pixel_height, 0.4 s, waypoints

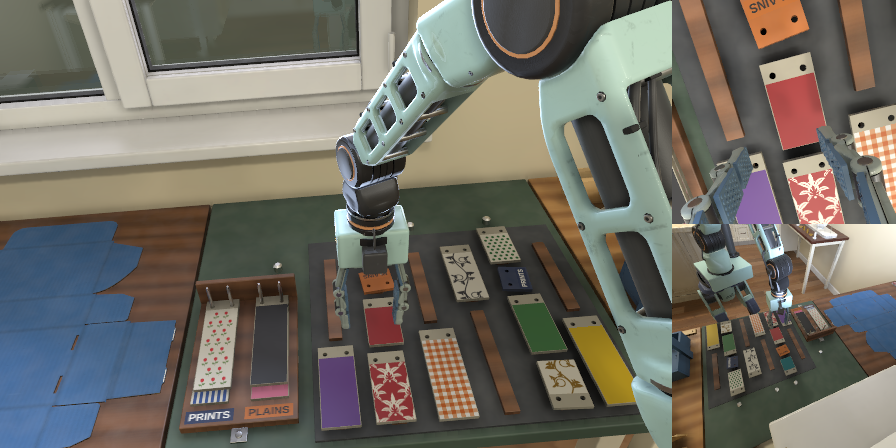R 21 627 571, -1 100 0, 100 1 7, 68. Camera 703, -3 62 78, 100 5 0

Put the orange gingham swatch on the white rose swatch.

R441331056500501499500
